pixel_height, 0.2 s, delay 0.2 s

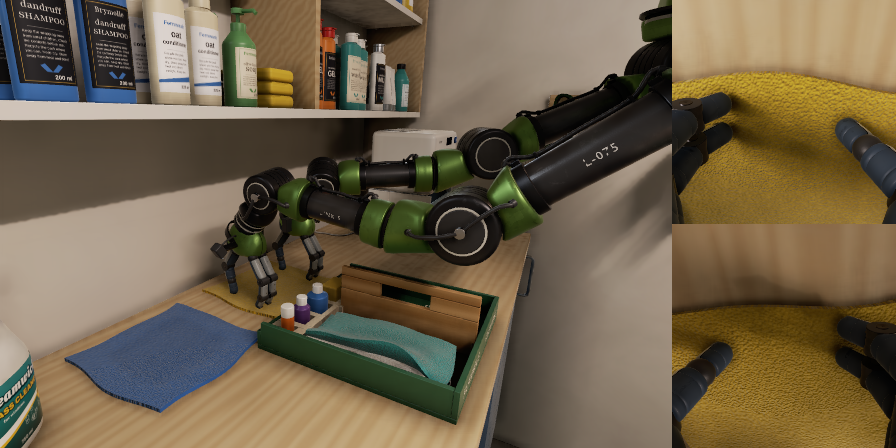R -84 365 891, 0 100 0, 85 0 -53, 72, tips 0 -45 146, 12 44 147, -12 44 147. L -171 365 752, 0 100 0, -81 0 59, 72, tips 0 45 145, 12 -44 147, -12 -44 147. Base. Camera 386, 1 27 96, 100 -2 0

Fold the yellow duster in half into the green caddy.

R296268018500500500501t500500500i500500500m500500500 L248293018500500500501t500500500i500500500m500500500 B500500500
